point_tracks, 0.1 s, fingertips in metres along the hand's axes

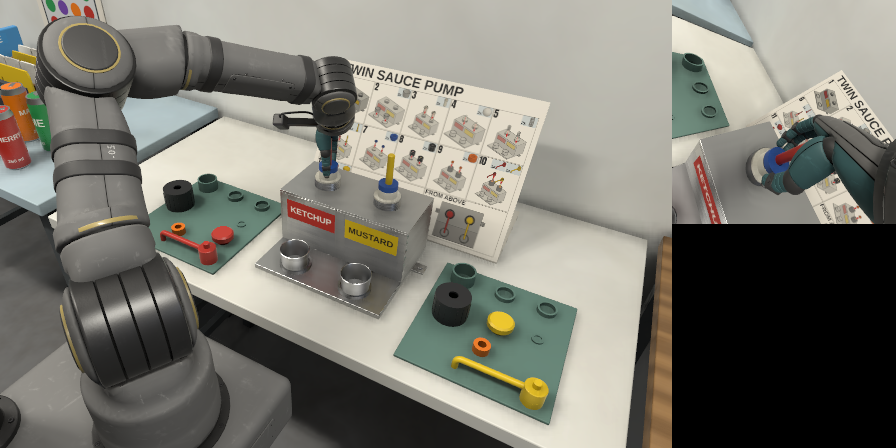R -14 -108 904, -2 80 60, 8 -60 80, 39, tips 12 13 105, 20 64 105, 6 65 105. Base. Camera 616, 2 -80 -60
0: (327.9, 99.2, 0.832)
1: (325.3, 171.2, 0.881)
2: (328.4, 154.5, 0.928)
3 thumb: (0.012, 0.013, 0.105)
4 index: (0.020, 0.064, 0.105)
5 middle: (0.006, 0.065, 0.105)
base: (0.000, 0.000, 0.000)

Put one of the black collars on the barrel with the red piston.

0: (327.9, 99.2, 0.832)
1: (325.2, 171.8, 0.879)
2: (328.5, 153.9, 0.930)
3 thumb: (0.013, 0.012, 0.105)
4 index: (0.020, 0.067, 0.105)
5 middle: (0.006, 0.067, 0.105)
